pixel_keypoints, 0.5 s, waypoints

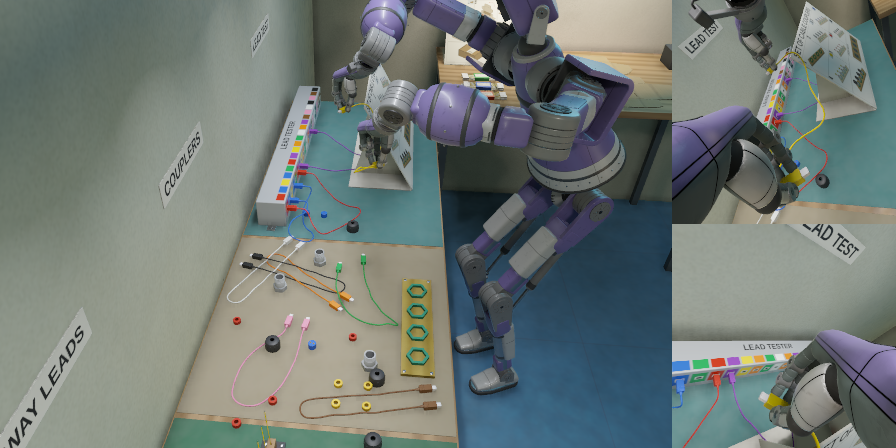R 24 -323 1572, 0 79 61, -63 -47 61, 8, tips 15 35 124, 24 58 125, 6 58 125, -10 43 56. L 96 -148 1339, 0 79 61, 41 56 -72, 8, tips 15 -34 124, 24 -58 125, 6 -57 125, -10 -43 56. Base. Camera 966, -1 -80 -60

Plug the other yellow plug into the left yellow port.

R508260500510325502506321498t501513496i499493498m499494498r500500500 L542334500542407502538401498t501487496i499505499m500506497r500500500 B541486456
